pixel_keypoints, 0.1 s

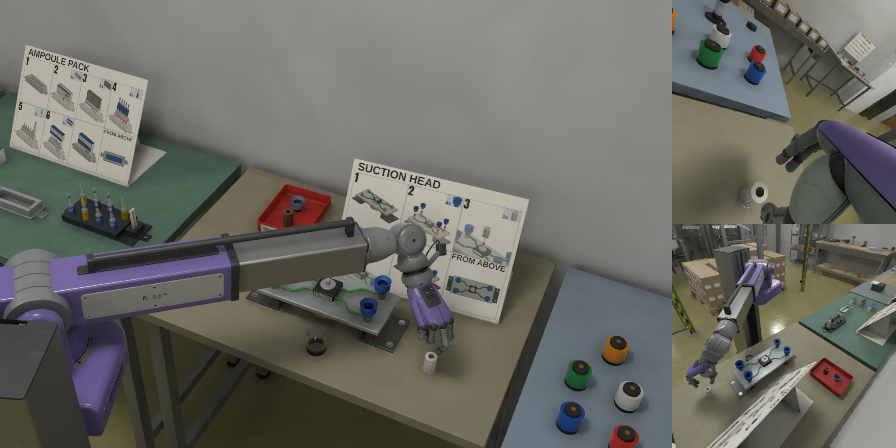R 209 243 1740, -3 76 64, 52 56 -64, 44, tips 15 18 122, 24 77 123, 7 77 123, -9 32 78, -18 32 70. Camera 1392, 3 -77 -64

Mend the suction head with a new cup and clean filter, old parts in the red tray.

R602623509587667508605696508t500500500i500500500r500500499l500500501
